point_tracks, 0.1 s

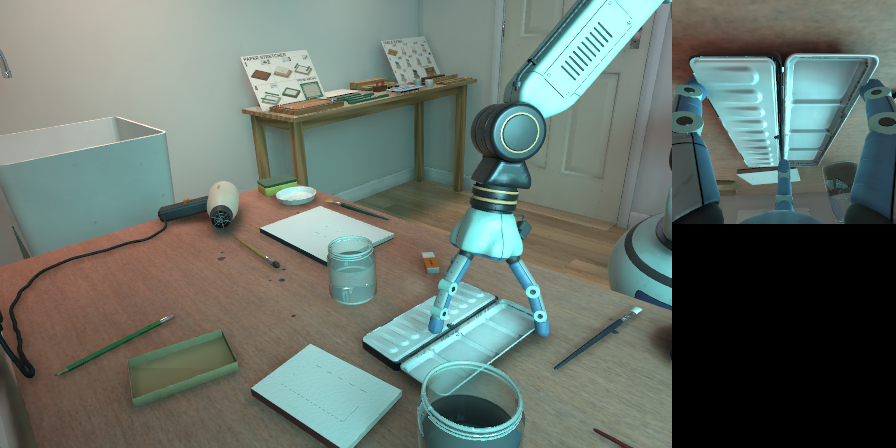R 190 125 656, -12 97 22, 15 23 -96, 142, tips 0 -91 142, 78 47 141, -66 38 148. Base. Camera 409, -7 -92 -39
0: (486.5, 229.1, 0.630)
1: (448.3, 290.2, 0.734)
2: (498.7, 338.9, 0.578)
3: (0.000, -0.091, 0.142)
4: (0.078, 0.047, 0.141)
5: (-0.066, 0.038, 0.148)
base: (0.000, 0.000, 0.000)

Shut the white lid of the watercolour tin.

0: (480.0, 224.1, 0.636)
1: (447.9, 290.3, 0.735)
2: (497.1, 330.9, 0.577)
3: (0.000, -0.083, 0.145)
4: (0.070, 0.038, 0.147)
